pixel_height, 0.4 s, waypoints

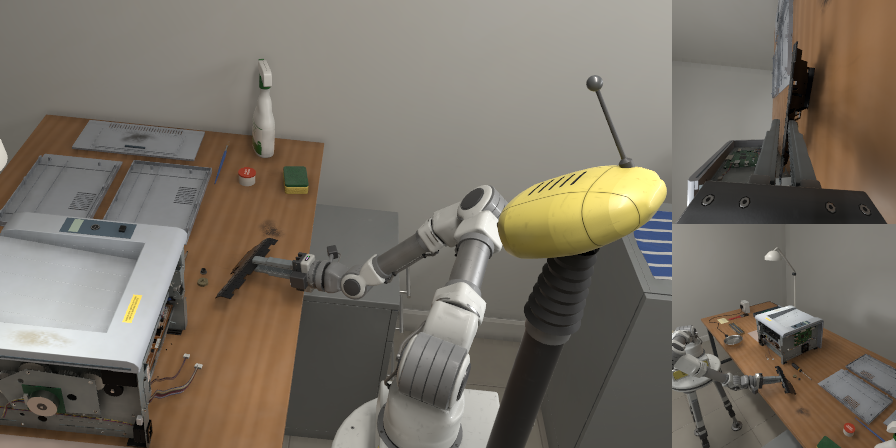R -84 1118 1310, -91 19 37, 17 98 -7, 12. Camera 1180, 5 60 80, 100 -8 0

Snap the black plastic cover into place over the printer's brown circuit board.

R261266057500500500515
